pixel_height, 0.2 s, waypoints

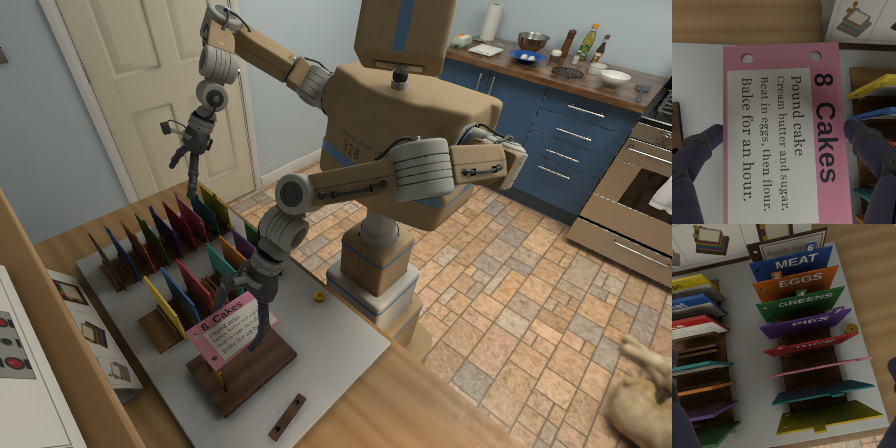R -385 550 763, -42 83 -37, -54 10 83, 126, tips 0 -92 135, 0 91 135. L -177 630 396, -43 85 -30, -72 -12 68, 98, tips 0 58 147, 0 -57 147. Base. Camera 786, 2 67 74, 100 -4 0

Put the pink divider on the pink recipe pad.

R178184208502484509500t500499500i500499501 L236329141495502489485t500495501i500508501 B500500500
